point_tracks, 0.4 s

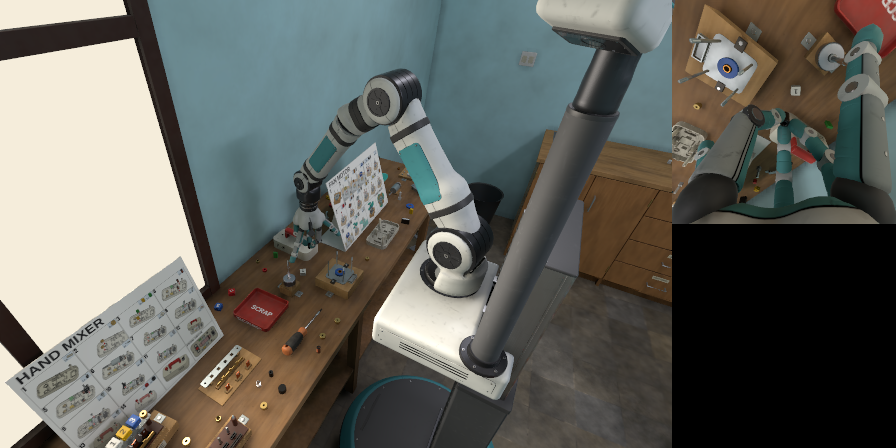R -90 65 1241, -2 80 60, -69 -44 57, 9, tips 0 -11 146, 102 -33 138, 8 11 146, -7 10 147, -102 -33 138. Base. Camera 958, 2 -80 -60
0: (308.0, 213.6, 1.169)
1: (311.6, 243.9, 1.233)
2: (306.2, 240.0, 1.249)
3: (0.000, -0.011, 0.146)
4: (0.102, -0.033, 0.138)
5: (0.008, 0.011, 0.146)
6: (-0.007, 0.010, 0.147)
7: (-0.102, -0.033, 0.138)
base: (0.000, 0.000, 0.000)

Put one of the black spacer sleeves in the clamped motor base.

0: (335.4, 214.5, 1.184)
1: (336.4, 244.0, 1.250)
2: (333.2, 240.9, 1.263)
3: (0.000, -0.008, 0.145)
4: (0.107, -0.034, 0.134)
5: (0.006, 0.009, 0.145)
6: (-0.004, 0.008, 0.145)
